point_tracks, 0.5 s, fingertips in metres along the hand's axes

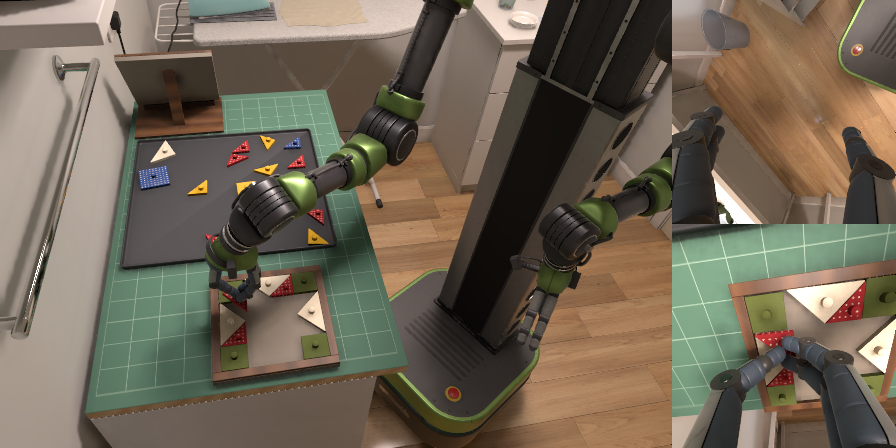R -188 129 967, -4 68 74, 99 -8 13, 0, tips 0 -7 145, 12 6 147, -12 3 146. L 400 201 1002, -16 92 37, 53 -23 82, 126, tips 0 75 145, 12 -74 147, -12 -74 147. Base. Camera 870, 5 -68 -73
0: (230.6, 250.6, 0.878)
1: (232.1, 290.8, 0.965)
2: (242.6, 289.8, 0.968)
3 thumb: (0.000, -0.007, 0.145)
4 index: (0.012, 0.006, 0.147)
5 middle: (-0.012, 0.003, 0.146)
10: (555.0, 270.8, 0.958)
11: (542.5, 310.2, 1.062)
12: (527.5, 339.2, 0.942)
13 thumb: (0.000, 0.075, 0.145)
14 index: (0.012, -0.074, 0.147)
15 middle: (-0.012, -0.074, 0.147)
base: (0.000, 0.000, 0.000)

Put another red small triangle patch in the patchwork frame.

0: (231.2, 254.8, 0.876)
1: (232.7, 295.2, 0.962)
2: (243.4, 294.0, 0.965)
3 thumb: (0.000, -0.004, 0.143)
4 index: (0.012, 0.002, 0.145)
5 middle: (-0.012, 0.001, 0.145)
10: (554.9, 270.8, 0.958)
11: (542.5, 310.2, 1.062)
12: (527.5, 339.2, 0.942)
